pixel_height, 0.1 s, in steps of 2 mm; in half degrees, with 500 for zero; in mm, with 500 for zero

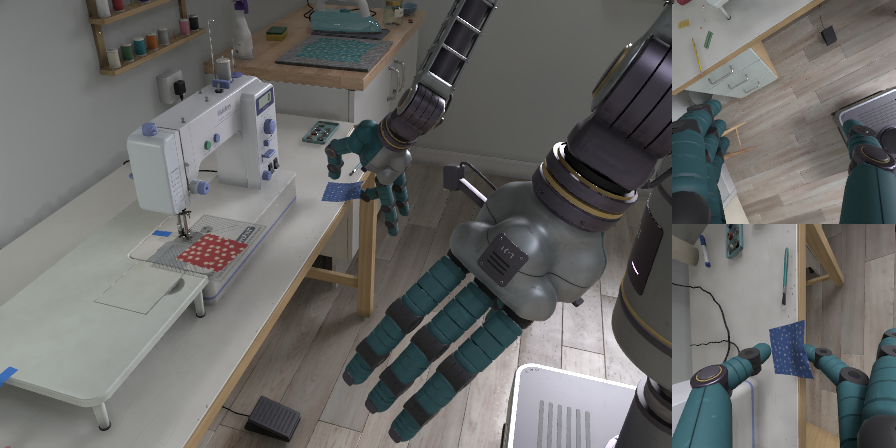R 28 696 1302, -41 75 51, 76 60 -27, 44, tips 0 -37 232, 37 161 210, 0 35 235, -37 164 206. L 130 485 493, -36 92 13, 70 18 70, 202, tips 0 120 232, 37 -117 235, 0 -116 235, -37 -117 234. Camera 1472, 0 53 85, 100 0 0

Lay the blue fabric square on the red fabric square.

R348181387500500500490t500506500i500503497m500495500r500500500 L448349494i500500500m500500500r500500500
